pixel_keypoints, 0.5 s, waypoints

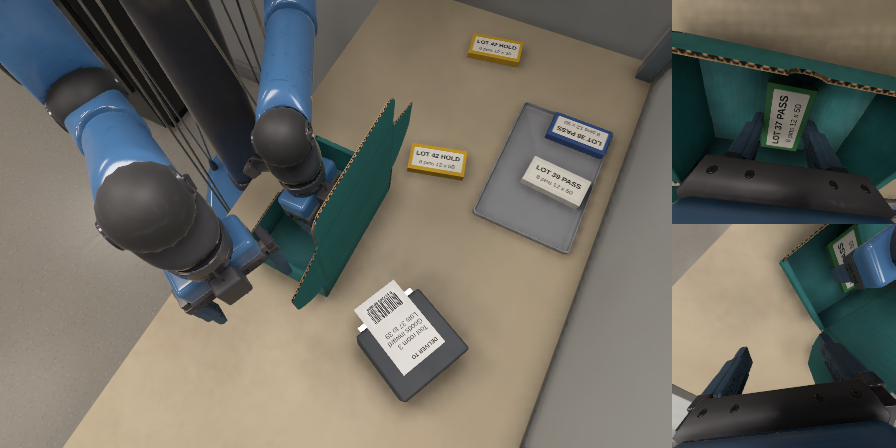R -113 84 529, 19 44 88, 80 -59 12, 94. L -18 -11 709, 22 44 87, 49 -82 29, 56. Base. Camera 679, -7 -38 -92

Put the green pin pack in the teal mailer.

R370543500 L469435506500461507476520502 B500501500
